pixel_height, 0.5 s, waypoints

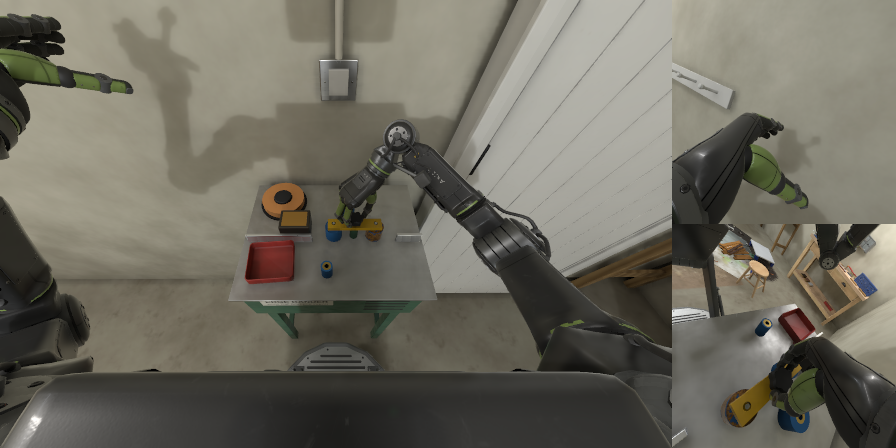R 54 474 359, 0 100 0, -88 0 -48, 32, tips 16 24 124, 24 71 125, 6 71 125, -10 40 65, -21 39 58. L -345 118 366, 38 30 88, 77 43 -48, 96, tips 15 12 123, 21 -106 124, 4 -106 125, -13 -107 122, -28 -104 102. Base. Head 0 54. Camera 561, 0 81 58, 100 0 0

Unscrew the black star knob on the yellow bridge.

R355216087500386500483t503539484i497478493m499478492r500500494l500501496 L085057443
